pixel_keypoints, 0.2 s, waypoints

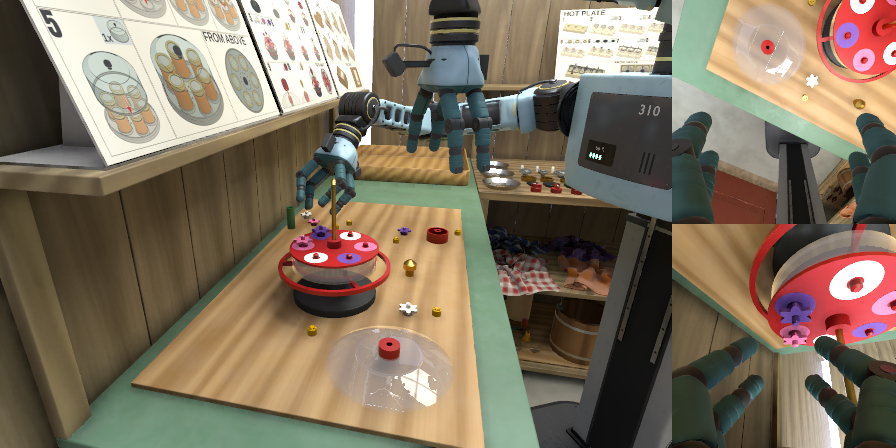R -37 -43 799, -39 89 -24, 81 21 -55, 45, tips 19 -29 131, 19 32 131, -19 26 131, -19 -26 131. L 148 -99 562, 1 93 36, -24 -35 91, 112, tips 19 66 131, 19 -66 131, -19 -66 131, -19 66 131. Base. Camera 427, -1 -93 -36

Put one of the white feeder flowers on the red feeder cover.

R508376549471443564489452561t500500500i500496499m500502500r500498500 L615250500586379500632406500 B500500500
